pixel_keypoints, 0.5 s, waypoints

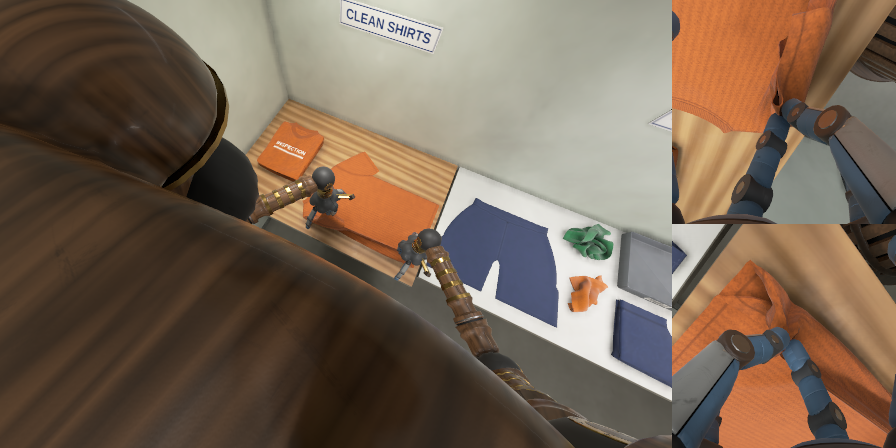R 334 152 1070, 0 34 94, -89 -43 15, 0, tips 0 -6 179, 115 0 177, 0 11 181, -120 0 176. L -44 -63 1048, 0 34 94, 69 68 -25, 0, tips 0 11 182, 115 0 177, 0 -6 182, -115 0 177. Base. Head 38 70. Camera 1936, 0 -34 -94

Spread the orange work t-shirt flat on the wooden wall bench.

R578534506571544505567541505t500527482i500500500m500460468r500500500 L493453516494473514491469514t500469479i501500500m501543470r500500500 B500500500
